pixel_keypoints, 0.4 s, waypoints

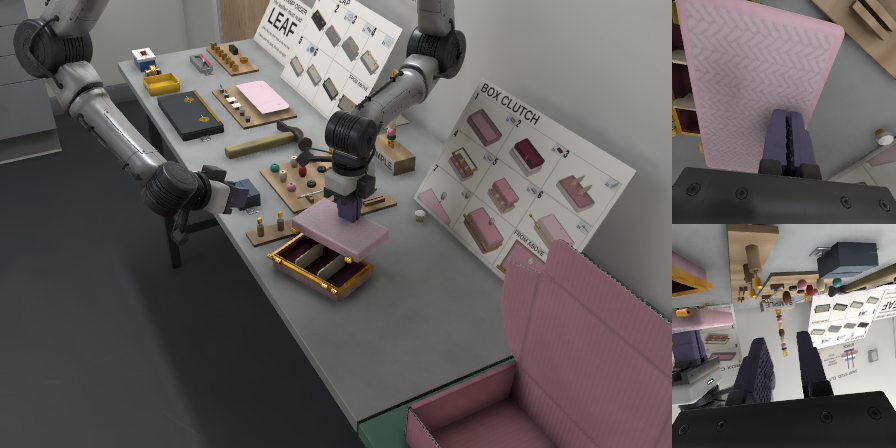R -198 -58 1351, 53 1 85, -79 -36 49, 26. L 26 -23 1356, -1 81 59, 63 -45 63, 3. Base. Camera 871, 1 -81 -59

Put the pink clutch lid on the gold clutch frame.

R355449500 L497419474500493477495500480 B500500500
